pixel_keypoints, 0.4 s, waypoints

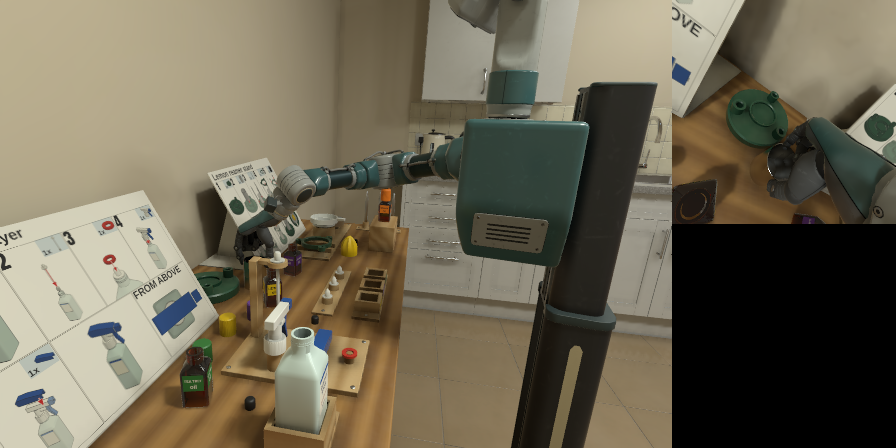R -202 92 956, -3 96 27, -96 -10 25, 33, tips 15 13 124, 15 78 125, 6 44 71, -10 40 63, -21 39 57. Base. Camera 420, 3 -96 -27

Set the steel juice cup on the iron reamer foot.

R416467491424539494410536490t500515498i501485498m500500496r500500496l500501497 B500500500
